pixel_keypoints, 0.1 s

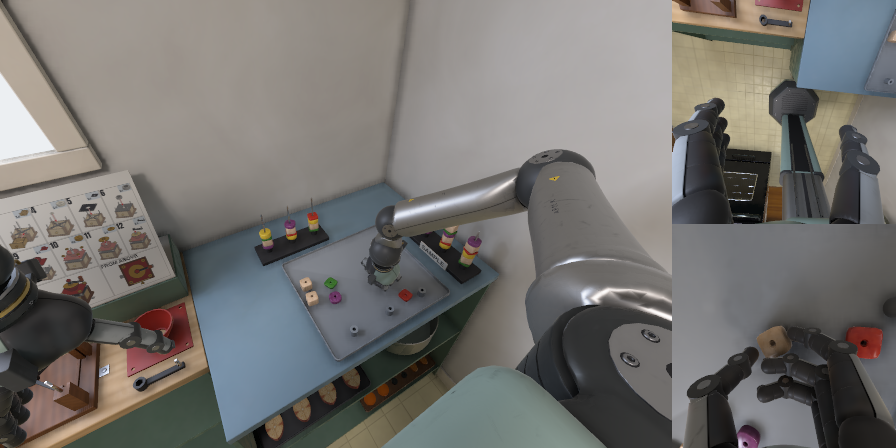R 136 166 865, 9 45 89, 76 55 -35, 6, tips 0 -39 145, 23 13 146, 0 -15 123, -23 -20 110. L -290 183 339, 0 75 67, 85 -35 39, 126, tips 0 76 145, 23 -74 147, 0 -74 147, -23 -74 147. Base. Head -32 42. Camera 728, 0 -74 -67

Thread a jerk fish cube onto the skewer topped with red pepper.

R545561500541577498545582502t500505501i500500500m500500500r500500500 L185651500 B500500500
